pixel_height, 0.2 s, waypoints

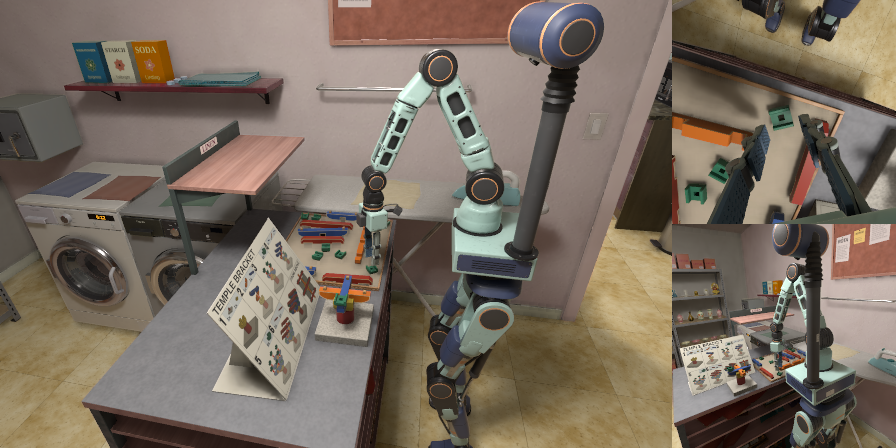R 96 766 1109, -1 100 0, 35 0 -94, 43. Base. Camera 844, -2 50 87, 100 3 0

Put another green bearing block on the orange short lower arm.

R371254077501501500500 B500500500
